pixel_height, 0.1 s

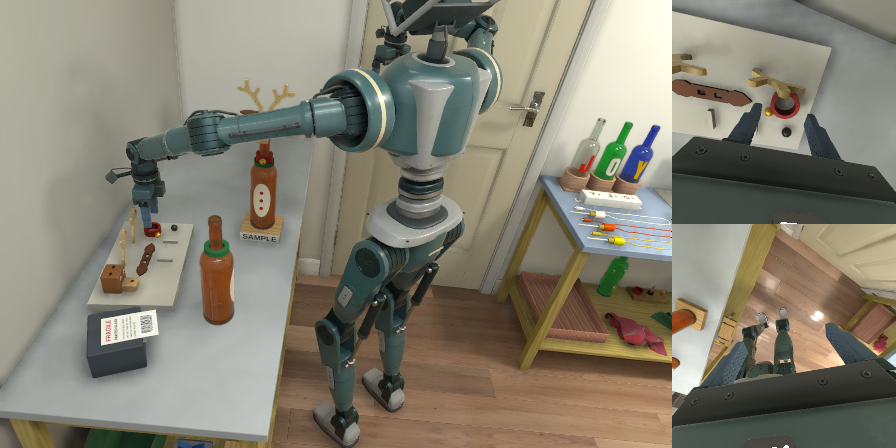R 220 518 1494, 0 100 0, 76 0 66, 110. L -434 843 1129, 0 100 0, -4 0 100, 60. Base. Camera 926, 7 58 81, 99 -11 0

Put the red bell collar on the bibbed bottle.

R386084407 L150217075500509500500 B500500500
